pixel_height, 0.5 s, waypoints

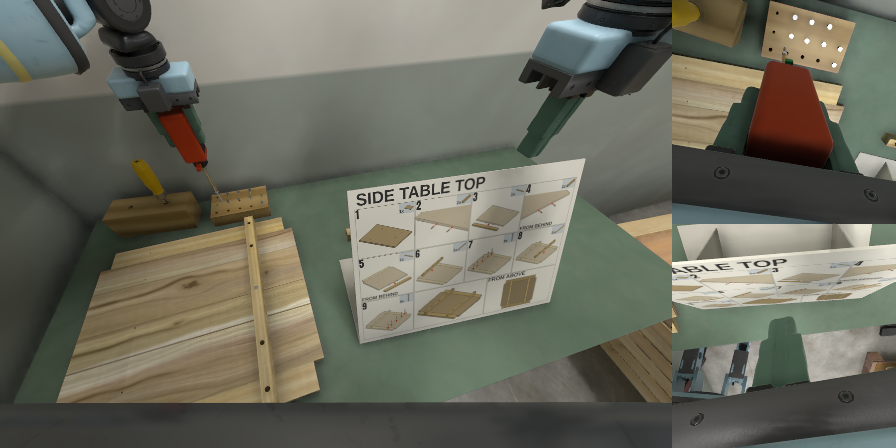R 246 171 272, 0 100 1, 94 -1 35, 0. L -292 258 436, -2 100 9, 96 0 26, 42. Base. Head 0 50. Camera 516, 0 77 64, 100 0 0

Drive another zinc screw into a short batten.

R532144344500500500501 L210164267491499497490 E501500
